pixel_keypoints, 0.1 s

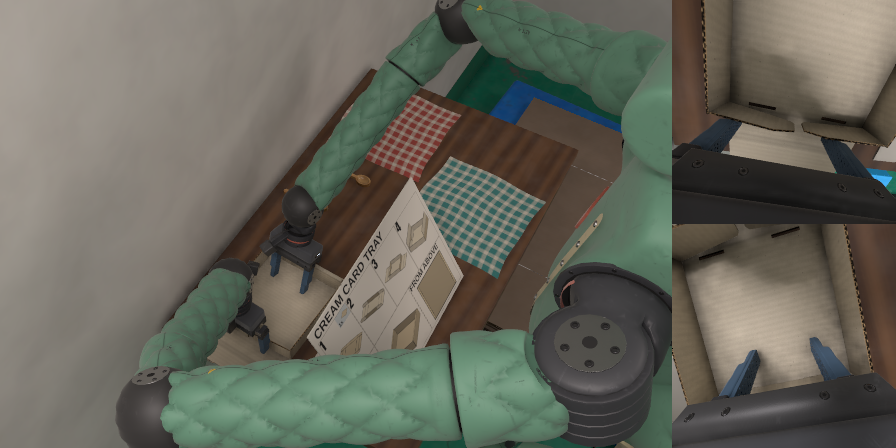R -103 123 1791, -17 77 62, -83 -45 34, 70. L -199 231 1703, 1 59 81, 82 45 -34, 110. Base. Camera 1534, -1 -59 -81

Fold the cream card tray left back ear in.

R461523503469597503437568503 L406608505436675504386627505 B500500500
